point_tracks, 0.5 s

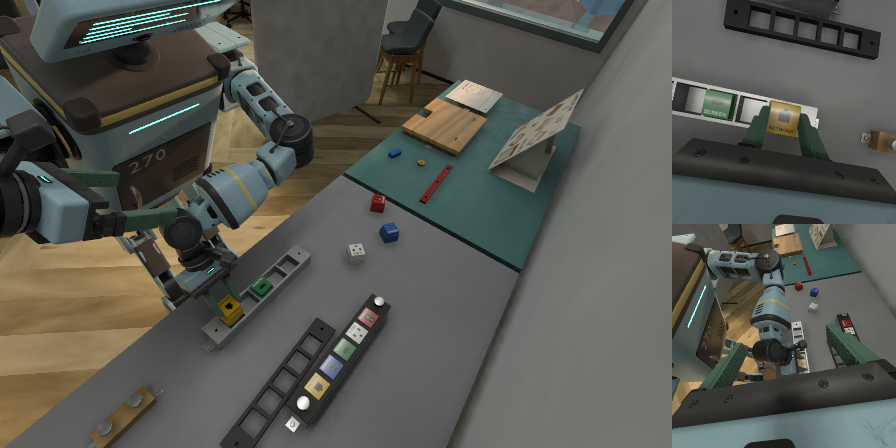R -269 -37 455, 40 -11 91, 84 44 -32, 110. L -246 180 762, 29 83 49, -59 55 -59, 39. Base. Camera 805, 10 -67 -74
0: (25.2, 200.4, 0.346)
1: (105.4, 176.9, 0.476)
2: (168.2, 216.7, 0.434)
10: (200.7, 261.9, 0.703)
11: (215.8, 312.0, 0.745)
12: (236.1, 294.0, 0.779)
base: (0.000, 0.000, 0.000)

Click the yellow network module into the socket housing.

0: (25.5, 200.4, 0.346)
1: (105.6, 176.8, 0.476)
2: (168.4, 216.7, 0.434)
10: (202.0, 262.8, 0.706)
11: (223.8, 306.5, 0.759)
12: (230.7, 300.4, 0.771)
